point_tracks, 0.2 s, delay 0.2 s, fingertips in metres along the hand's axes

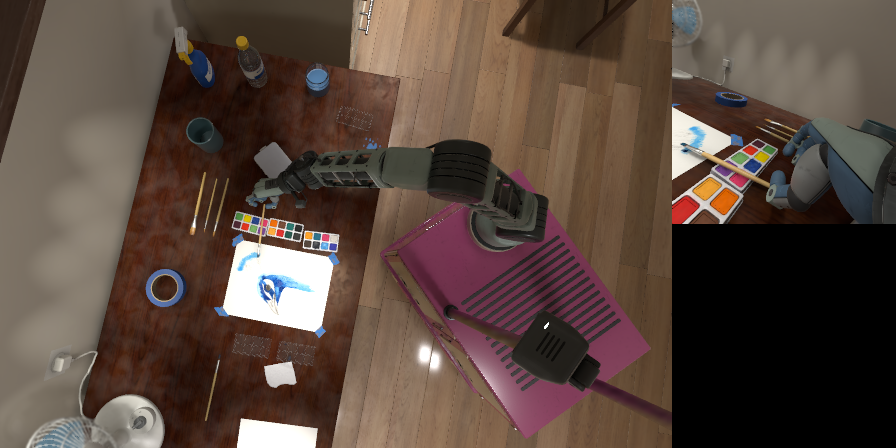R -225 -52 1162, -32 52 79, -95 -14 -29, 13, tips 14 21 91, 14 57 92, 5 36 63, -9 33 55, -18 33 50. Camera 1196, 0 -9 -100
0: (267.4, 181.3, 1.067)
1: (265.4, 206.4, 1.167)
2: (254.5, 204.7, 1.157)
3 thumb: (0.014, 0.021, 0.091)
4 index: (0.014, 0.057, 0.092)
5 middle: (0.005, 0.036, 0.063)
6 ring: (-0.009, 0.033, 0.055)
7 little: (-0.018, 0.033, 0.050)

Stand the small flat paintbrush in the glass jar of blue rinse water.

0: (267.7, 183.8, 1.074)
1: (265.7, 208.6, 1.173)
2: (254.9, 207.0, 1.164)
4 index: (0.015, 0.057, 0.092)
7 little: (-0.018, 0.033, 0.051)
